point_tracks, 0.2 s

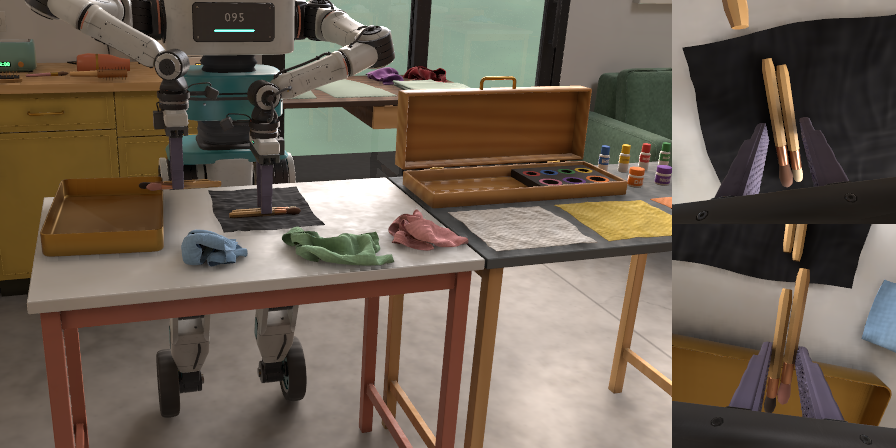R -356 -97 1733, -3 94 34, 27 34 -90, 29. L -168 -45 1814, -3 94 35, -26 -34 90, 39. Base. Camera 618, 3 -94 -35
0: (174.0, 127.4, 1.691)
1: (175.4, 176.8, 1.755)
2: (177.2, 183.2, 1.710)
10: (263.2, 154.4, 1.772)
11: (261.3, 199.9, 1.841)
12: (265.9, 208.0, 1.787)
base: (0.000, 0.000, 0.000)

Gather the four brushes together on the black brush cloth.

0: (174.0, 127.3, 1.691)
1: (175.5, 176.9, 1.754)
2: (177.1, 182.9, 1.712)
10: (264.1, 147.2, 1.766)
11: (262.1, 193.2, 1.834)
12: (266.7, 201.1, 1.781)
